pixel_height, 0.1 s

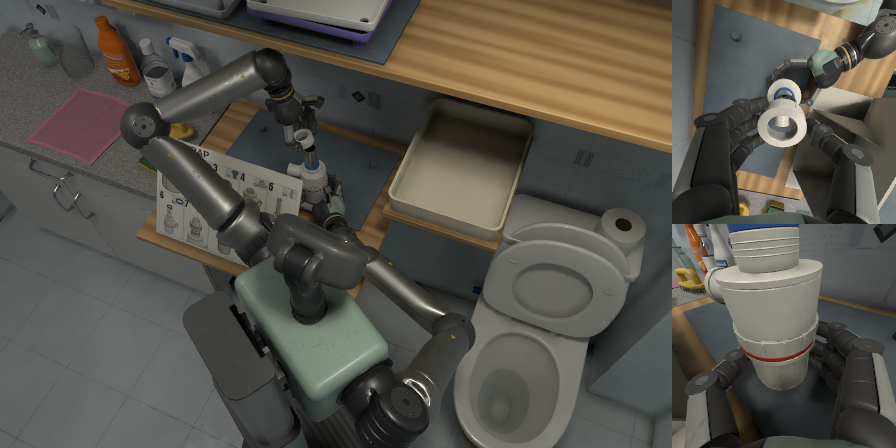R -111 1293 982, -32 22 92, 94 -2 33, 61, tips 0 -44 145, 23 37 146, 0 34 146, -23 34 146. L -136 1091 992, 22 98 -5, -24 1 -97, 48, tips 0 32 144, 23 -26 146, 0 -34 147, -23 -26 146. Base. Camera 1339, -4 83 55, 100 4 0

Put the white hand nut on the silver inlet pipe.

R316187047500500500485t500529494i500481497m500486497r500486497 L305138248500498499485t500490498i500501499m500512498r500501500 B500500500
